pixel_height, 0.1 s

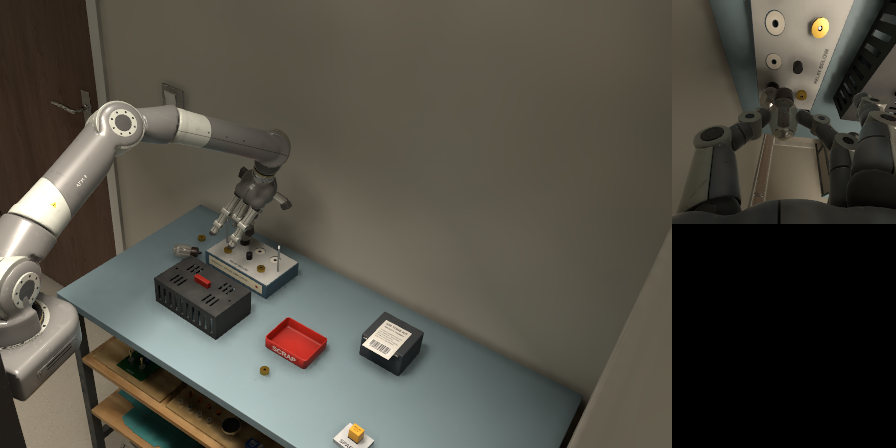R -143 1101 1533, -23 95 21, -55 6 -84, 33, tips 0 -30 175, 30 98 175, 0 27 178, -30 106 172. Base. Camera 1272, 5 58 81, 100 -9 0

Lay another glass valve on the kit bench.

R234217176490495480485t500518494i500497501m500470488r500502499 B500500500
